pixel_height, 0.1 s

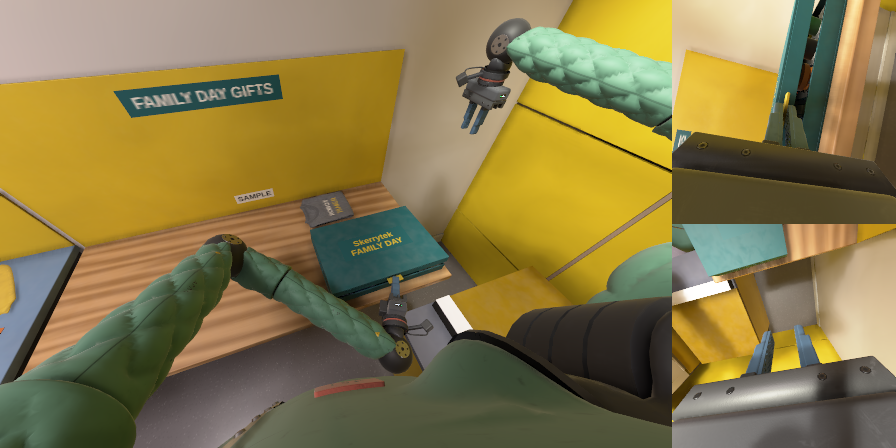R 418 324 692, 0 100 0, -31 0 95, 30. L 187 657 336, 20 7 98, 2 100 -7, 6. Base. Head -18 48. Camera 724, 0 75 66, 100 0 0

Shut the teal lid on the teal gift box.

R469126400500500500501 L394283055504500501502 B500500500
